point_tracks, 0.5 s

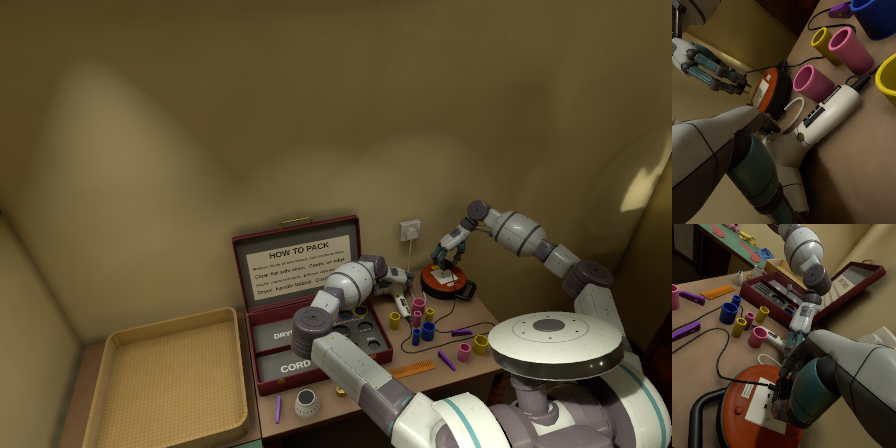R 468 162 1698, 2 82 58, -96 17 -22, 41, tips 21 29 153, 31 89 155, 6 92 154. L 234 269 1732, -8 51 86, -97 15 -18, 119, tips 21 25 146, 30 -141 147, 6 -141 148. Base. Camera 1249, -3 -82 -57
0: (451.6, 239.0, 1.628)
1: (453.9, 260.4, 1.704)
2: (440.7, 263.3, 1.691)
3: (0.021, 0.029, 0.153)
4: (0.031, 0.089, 0.155)
5: (0.006, 0.092, 0.154)
10: (395.9, 275.1, 1.629)
11: (374.4, 289.3, 1.720)
12: (405.4, 283.5, 1.745)
13: (0.021, 0.025, 0.146)
14: (0.030, -0.141, 0.147)
15: (0.006, -0.141, 0.148)
base: (0.000, 0.000, 0.000)

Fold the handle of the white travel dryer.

0: (451.6, 239.0, 1.628)
1: (452.4, 260.7, 1.702)
2: (442.3, 262.9, 1.692)
3: (0.026, 0.073, 0.136)
4: (0.029, 0.059, 0.145)
5: (0.006, 0.077, 0.150)
10: (394.1, 274.2, 1.635)
11: (373.2, 287.9, 1.728)
12: (404.6, 283.1, 1.747)
13: (0.022, 0.024, 0.146)
15: (0.006, -0.142, 0.148)
